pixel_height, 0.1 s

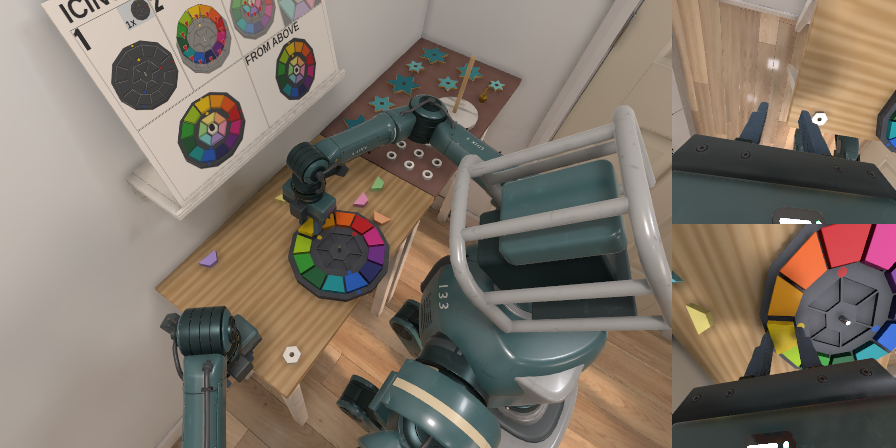R -43 769 495, -1 100 0, 79 0 -61, 32. L -159 722 165, 0 100 1, 62 0 79, 43. Base. Camera 819, 2 84 54, 100 -2 0

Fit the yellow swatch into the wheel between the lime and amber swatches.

R310225041500500500497 L235367097
